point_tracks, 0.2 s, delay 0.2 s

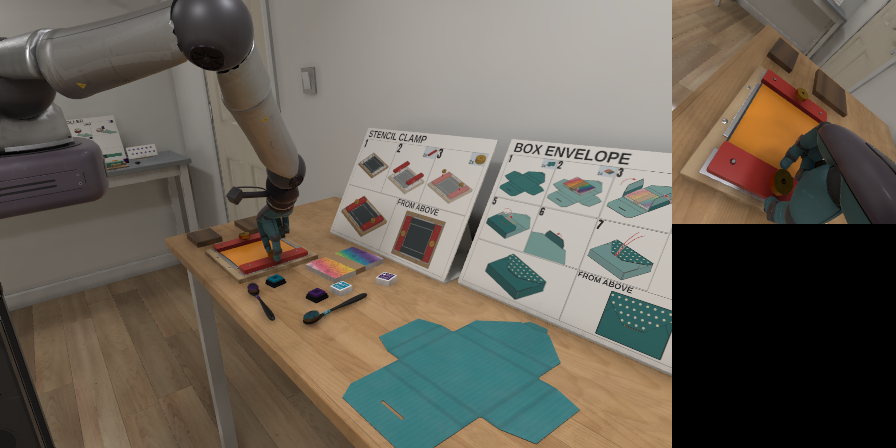R -144 66 1041, 9 95 31, -47 -24 85, 21, tips 15 22 124, 15 72 125, 7 43 74, -10 40 66, -22 39 60. Base. Camera 419, -8 -94 -32
0: (264.6, 201.2, 1.004)
1: (275.1, 254.4, 1.024)
2: (268.8, 249.1, 1.059)
3: (0.015, 0.022, 0.124)
4: (0.015, 0.072, 0.125)
5: (0.007, 0.043, 0.074)
6: (-0.010, 0.040, 0.066)
7: (-0.022, 0.039, 0.060)
base: (0.000, 0.000, 0.000)

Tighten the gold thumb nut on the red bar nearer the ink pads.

0: (266.5, 200.4, 1.004)
1: (279.9, 251.0, 1.038)
2: (266.9, 250.8, 1.046)
3: (0.016, 0.033, 0.122)
4: (0.016, 0.062, 0.123)
5: (0.007, 0.043, 0.073)
7: (-0.021, 0.039, 0.059)
